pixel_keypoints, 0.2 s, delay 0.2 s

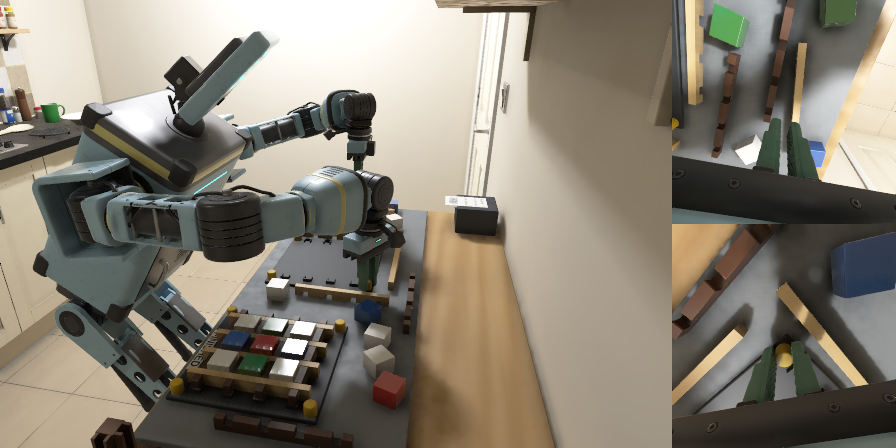R 68 124 1005, 0 92 40, -67 30 -68, 18. L 63 -124 1346, 0 92 39, 21 -38 90, 9. Base. Camera 1406, 0 -92 -39

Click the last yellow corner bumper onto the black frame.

R532506498538575503523589492 L522372500522430503520437497 B500500500
